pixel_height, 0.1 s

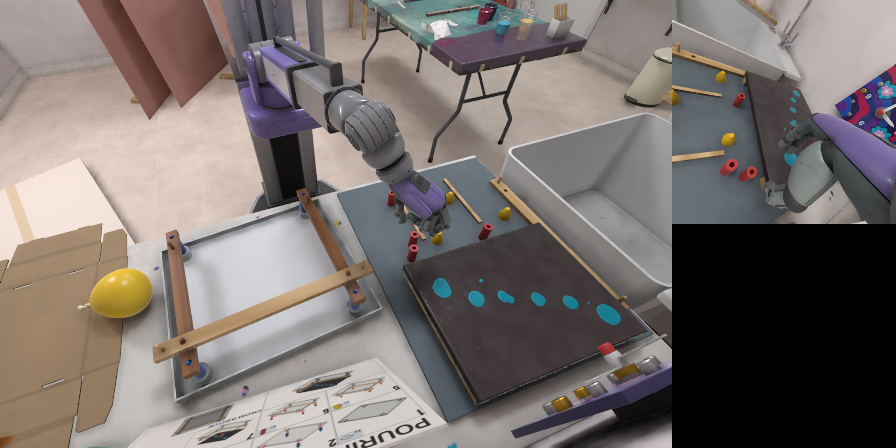R 152 494 414, -1 100 -1, 90 0 -43, 49, tips 15 15 122, 24 79 123, 6 80 123, -8 31 78, -18 32 70. Base. Camera 639, -2 76 64, 100 3 0

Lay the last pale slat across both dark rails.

R441213141500485499501t500500500i500500500m500500500r500500500l500500501 B500500500
